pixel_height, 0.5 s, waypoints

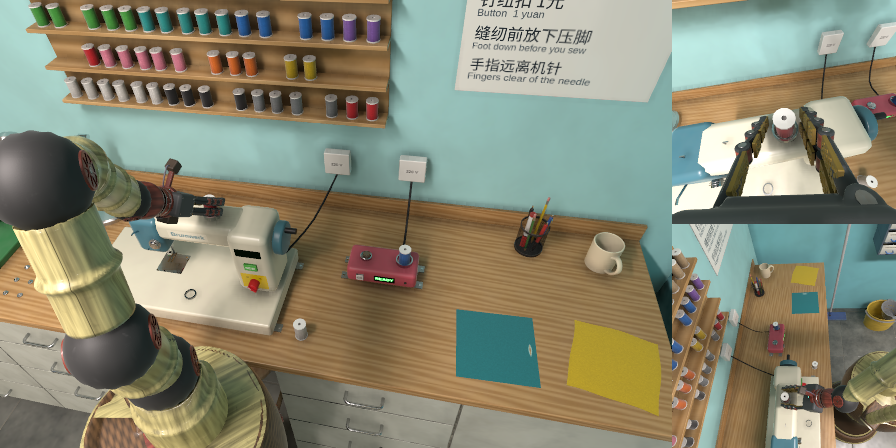R -362 805 874, 26 69 68, 93 0 -36, 51. Camera 1126, -4 71 70, 100 5 0

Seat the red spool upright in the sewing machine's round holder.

R192191389500500500499
